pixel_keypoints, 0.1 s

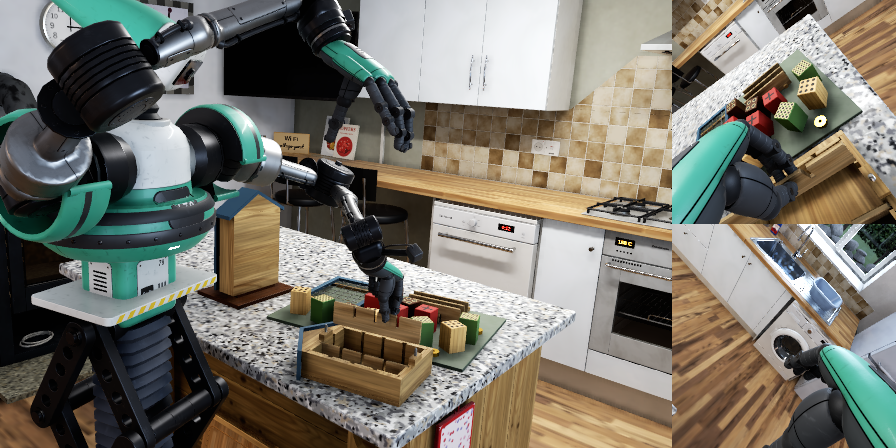R 45 -123 895, -5 97 23, 89 15 -43, 96, tips 15 -12 123, 21 106 124, 4 106 125, -13 107 122, -28 104 102. L 107 189 1295, -3 97 23, -49 19 -85, 1, tips 15 -39 124, 23 -55 125, 6 -55 125, -10 -43 56, -22 -42 51. Base. Camera 608, 5 -97 -23

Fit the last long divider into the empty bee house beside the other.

R535242500 L553554500548638502551634498t502486495i498508497m500507496r500500500l501501501 B500500500
